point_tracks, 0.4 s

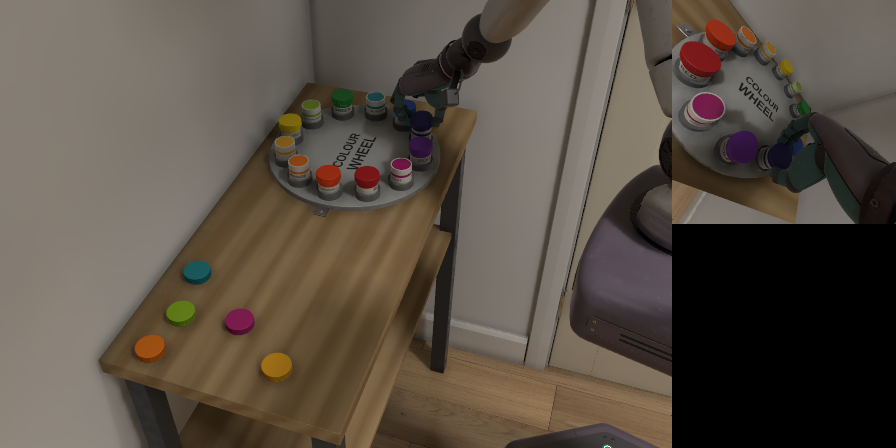R 154 -191 1384, 15 55 82, -91 -25 33, 35, tips 14 22 124, 23 71 125, 6 72 125, -10 42 56, -22 42 51. Base. Camera 848, -4 -75 -66
0: (416.4, 70.4, 1.285)
1: (434.8, 120.6, 1.375)
2: (406.0, 114.5, 1.393)
3: (0.014, 0.022, 0.124)
4: (0.023, 0.071, 0.125)
5: (0.006, 0.072, 0.125)
6: (-0.010, 0.042, 0.056)
7: (-0.022, 0.042, 0.051)
base: (0.000, 0.000, 0.000)

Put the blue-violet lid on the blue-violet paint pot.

0: (421.7, 64.5, 1.307)
1: (431.0, 123.2, 1.385)
2: (410.1, 118.8, 1.398)
3: (0.015, 0.037, 0.120)
4: (0.022, 0.063, 0.124)
5: (0.006, 0.064, 0.123)
6: (-0.011, 0.042, 0.057)
7: (-0.021, 0.042, 0.051)
